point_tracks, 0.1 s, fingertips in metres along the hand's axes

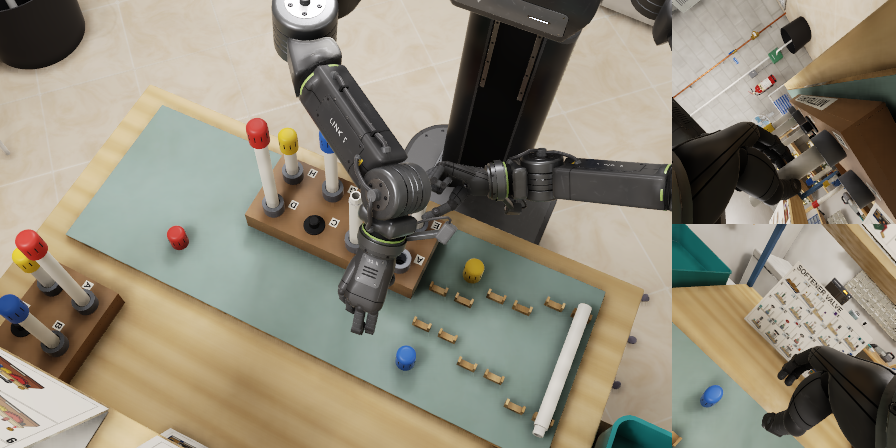R 54 122 1027, 3 46 89, -40 82 -41, 43, tips 13 12 105, 20 67 105, 6 67 105, -8 34 55, -18 33 50. L 138 -27 1170, -76 64 -15, 64 68 -35, 16, tips 13 -23 104, 20 -51 106, 5 -52 105, -8 -36 48, -18 -35 43. Base. Camera 1155, -3 -46 -89
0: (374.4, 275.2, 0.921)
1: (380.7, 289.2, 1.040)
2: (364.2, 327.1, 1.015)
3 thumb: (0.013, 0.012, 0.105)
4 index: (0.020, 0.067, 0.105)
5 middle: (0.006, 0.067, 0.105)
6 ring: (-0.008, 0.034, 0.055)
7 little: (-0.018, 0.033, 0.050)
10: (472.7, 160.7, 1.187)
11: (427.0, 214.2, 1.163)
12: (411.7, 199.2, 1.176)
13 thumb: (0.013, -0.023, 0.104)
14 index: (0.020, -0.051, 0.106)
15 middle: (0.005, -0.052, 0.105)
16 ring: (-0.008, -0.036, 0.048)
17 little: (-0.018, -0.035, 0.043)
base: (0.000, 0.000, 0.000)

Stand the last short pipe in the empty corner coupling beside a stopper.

0: (374.4, 275.3, 0.921)
1: (380.7, 289.1, 1.040)
2: (364.1, 327.3, 1.014)
7 little: (-0.017, 0.033, 0.049)
10: (471.6, 165.4, 1.200)
11: (423.3, 215.3, 1.179)
12: (414.4, 206.5, 1.187)
13 thumb: (0.014, -0.035, 0.101)
14 index: (0.019, -0.044, 0.104)
15 middle: (0.005, -0.047, 0.103)
16 ring: (-0.009, -0.036, 0.047)
